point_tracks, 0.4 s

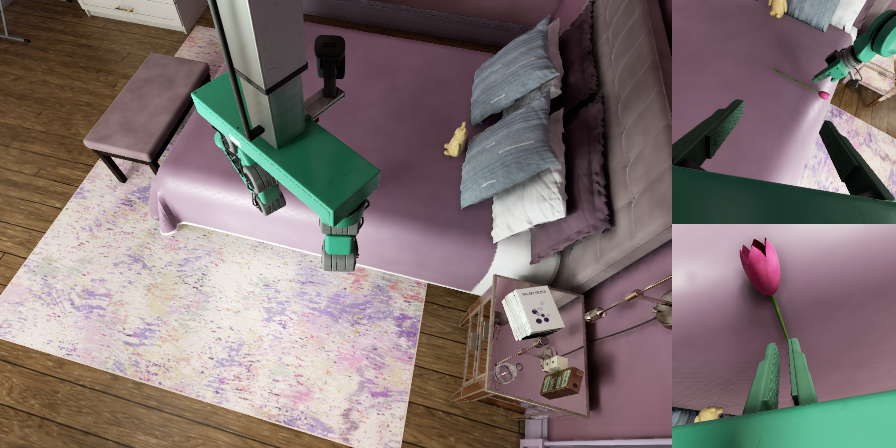R 48 -140 1913, 11 9 99, -97 -23 13, 13. L -269 -312 1786, 81 20 55, 9 88 -46, 104. Base. Camera 1648, 0 -50 -87
0: (342.6, 190.1, 1.794)
1: (348.1, 195.2, 1.911)
2: (341.5, 193.7, 1.915)
10: (251.9, 146.7, 1.720)
11: (276.6, 165.8, 1.758)
12: (275.9, 144.1, 1.815)
base: (0.000, 0.000, 0.000)

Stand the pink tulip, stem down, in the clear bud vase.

0: (342.6, 191.2, 1.801)
1: (348.0, 196.1, 1.918)
2: (341.5, 194.6, 1.922)
10: (251.9, 146.8, 1.720)
11: (276.6, 165.9, 1.757)
12: (275.9, 144.2, 1.815)
